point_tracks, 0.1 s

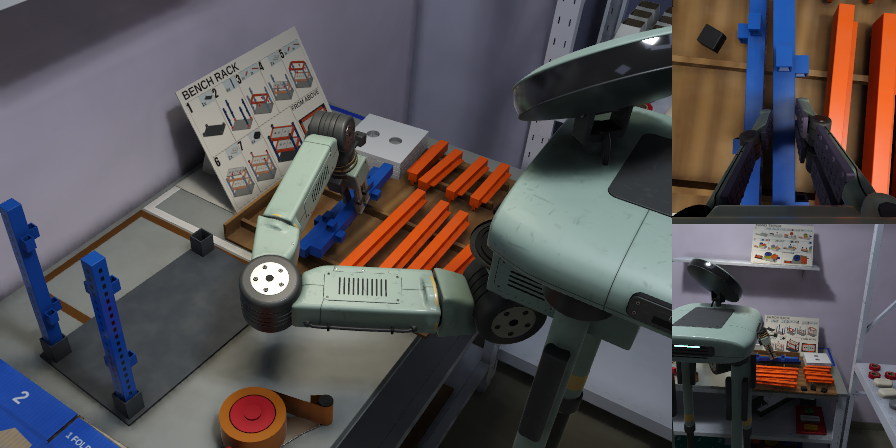R 38 -53 1560, 19 48 86, 88 31 -36, 24. Base. Camera 1043, 2 -78 -63
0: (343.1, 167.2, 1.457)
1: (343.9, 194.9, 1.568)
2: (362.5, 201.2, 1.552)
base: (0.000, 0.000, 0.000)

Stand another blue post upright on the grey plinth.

0: (343.3, 163.2, 1.451)
1: (346.1, 191.8, 1.560)
2: (360.6, 196.7, 1.547)
